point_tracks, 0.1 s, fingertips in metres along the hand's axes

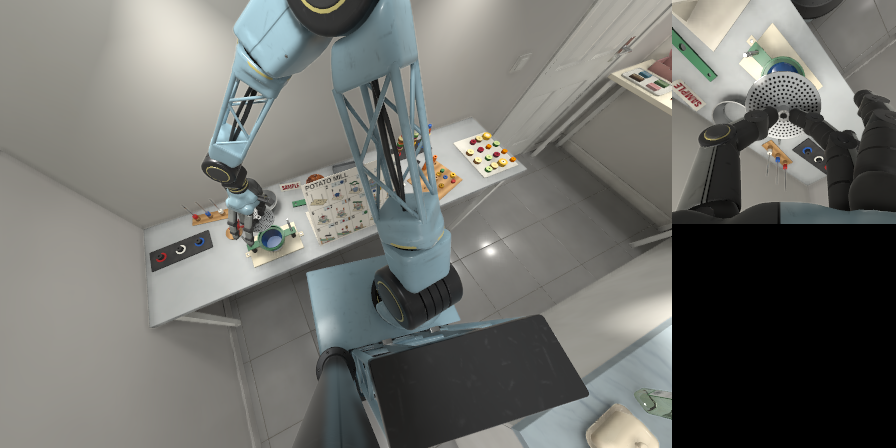R -285 -28 813, 0 47 89, -38 82 -43, 11, tips 0 -19 175, 30 95 176, 0 15 177, -30 95 176. Base. Camera 984, 0 -45 -89
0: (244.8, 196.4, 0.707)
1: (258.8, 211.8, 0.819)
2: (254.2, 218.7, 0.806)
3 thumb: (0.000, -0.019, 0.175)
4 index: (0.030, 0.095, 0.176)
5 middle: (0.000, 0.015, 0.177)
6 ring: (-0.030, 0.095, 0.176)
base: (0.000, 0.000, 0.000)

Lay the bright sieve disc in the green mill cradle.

0: (251.5, 206.0, 0.759)
1: (262.7, 220.5, 0.869)
2: (260.0, 224.7, 0.861)
3 thumb: (0.000, -0.010, 0.172)
5 middle: (0.000, 0.000, 0.171)
